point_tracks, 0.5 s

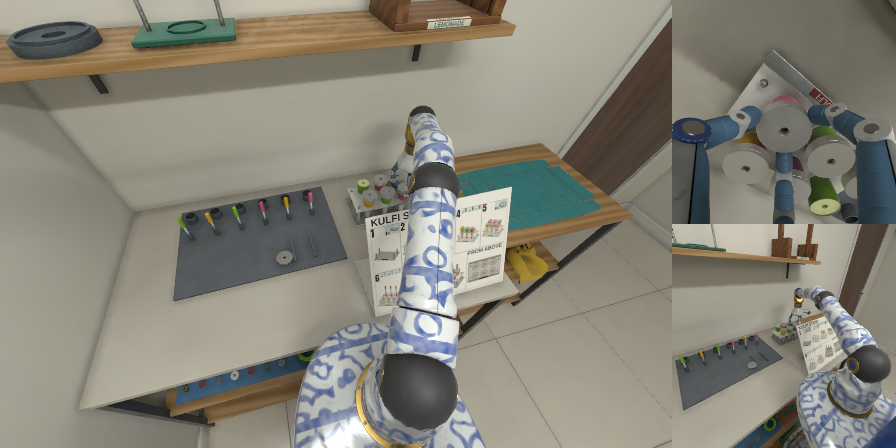R 243 -131 951, 1 65 76, -91 32 -26, 49, tips 0 -33 146, 29 17 147, -27 16 147. Base. Head -14 50. Camera 764, 0 -64 -77
0: (411.1, 157.5, 0.860)
1: (412.5, 183.1, 0.960)
2: (395.8, 188.7, 0.943)
3: (0.000, -0.033, 0.146)
4: (0.029, 0.017, 0.147)
5: (-0.027, 0.016, 0.147)
base: (0.000, 0.000, 0.000)
head: (-0.237, 0.878)

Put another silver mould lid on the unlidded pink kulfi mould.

0: (412.7, 153.2, 0.845)
1: (414.6, 179.2, 0.947)
2: (395.6, 185.4, 0.927)
3: (0.000, -0.037, 0.147)
4: (0.033, 0.019, 0.147)
5: (-0.031, 0.018, 0.147)
